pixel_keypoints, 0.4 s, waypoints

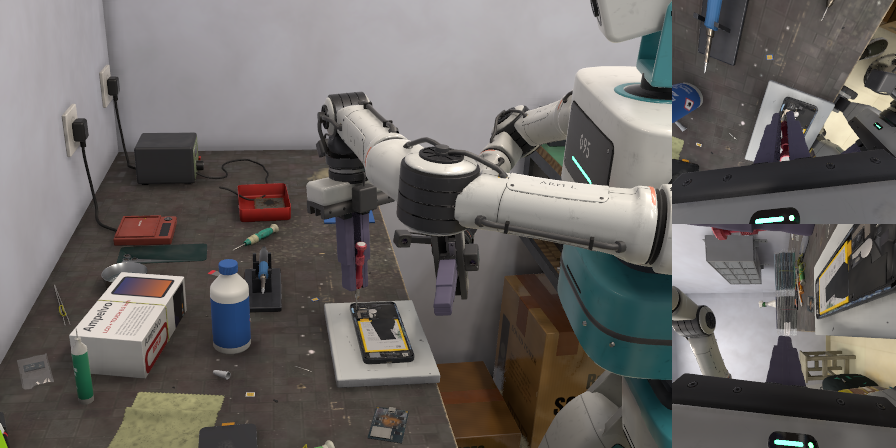R 154 117 1122, -20 44 -87, 15 89 42, 0. L 29 86 1209, 5 95 32, 83 -22 52, 11. Base. Camera 646, 1 -91 -41

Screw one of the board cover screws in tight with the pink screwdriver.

R611559500605609499606630501 L511472488518575497517584495 B500500500
